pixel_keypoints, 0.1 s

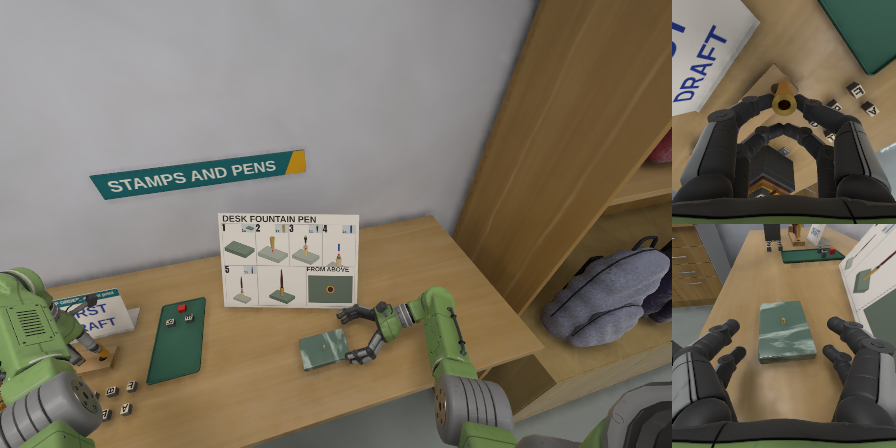R 31 308 765, -91 39 12, -18 -64 75, 97, tips 18 -57 146, 18 56 146, -18 56 146, -18 -57 146. L -622 317 698, 0 75 66, 85 35 -39, 16, tips 18 16 146, 18 -16 146, -18 -6 142, -18 5 142. Base. Camera 788, 0 -75 -66

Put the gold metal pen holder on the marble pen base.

R551644500516700496506636504t500500500i500500500m500500500r500500500 L236644486269686489264678483t500484493i500524490m500512494r500488494
